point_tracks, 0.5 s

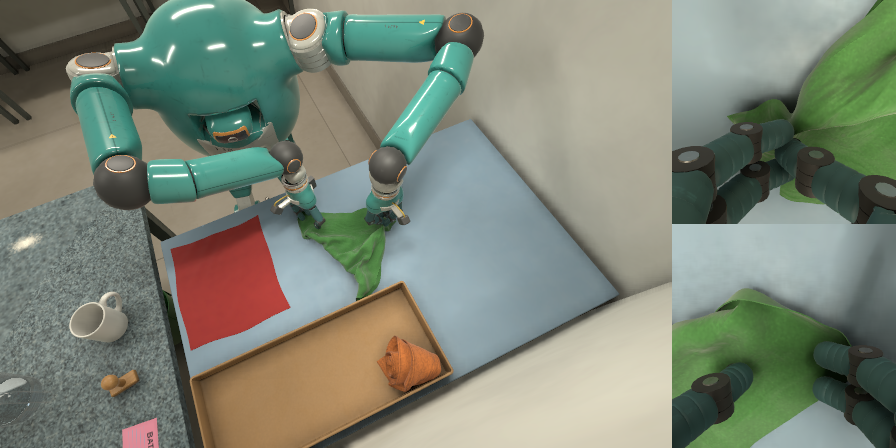R -68 -14 920, 16 54 82, -67 -55 50, 35, tips 0 -27 145, 12 26 146, -12 25 146. L 118 -12 866, 8 43 90, -87 47 -14, 0, tips 0 3 144, 12 -3 146, -12 2 145. Base. Camera 833, -5 -45 -89
0: (298.6, 190.3, 0.821)
1: (316.5, 223.5, 0.906)
2: (303.4, 212.5, 0.934)
3: (0.000, -0.027, 0.145)
4: (0.012, 0.026, 0.146)
5: (-0.012, 0.025, 0.146)
10: (383.7, 194.7, 0.758)
11: (378.2, 220.3, 0.865)
12: (384.9, 216.6, 0.867)
13: (0.000, 0.003, 0.144)
14: (0.012, -0.003, 0.146)
15: (-0.012, 0.002, 0.145)
base: (0.000, 0.000, 0.000)

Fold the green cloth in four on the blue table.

0: (298.5, 190.9, 0.823)
1: (316.4, 223.9, 0.909)
2: (302.2, 212.5, 0.937)
4: (0.012, 0.028, 0.147)
5: (-0.012, 0.029, 0.147)
10: (383.4, 193.1, 0.760)
11: (377.8, 218.8, 0.866)
12: (384.5, 215.1, 0.869)
13: (0.000, -0.009, 0.137)
14: (0.012, 0.009, 0.140)
15: (-0.012, 0.012, 0.140)
